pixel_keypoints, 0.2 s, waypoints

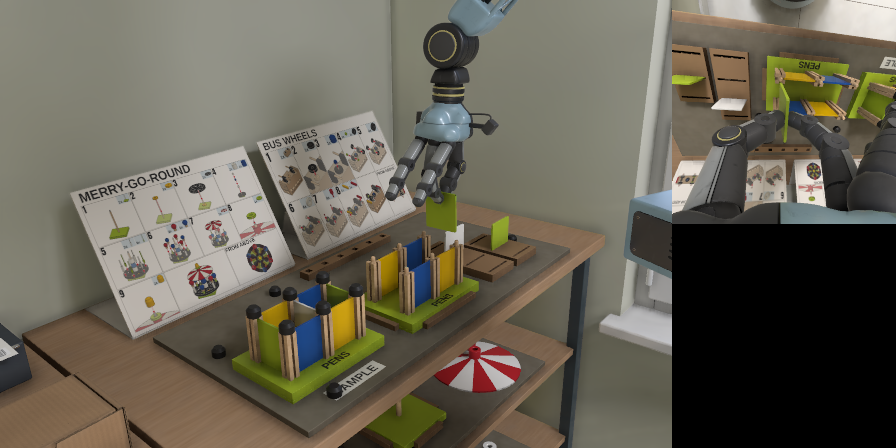R 207 -63 1275, -1 95 30, -66 22 -72, 0, tips 0 -9 174, 30 126 155, 0 11 177, -30 126 156. Camera 627, -5 -93 -36

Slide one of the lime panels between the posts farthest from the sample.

R606362499606452499599454500t500530481i500500500m500452466r500500500
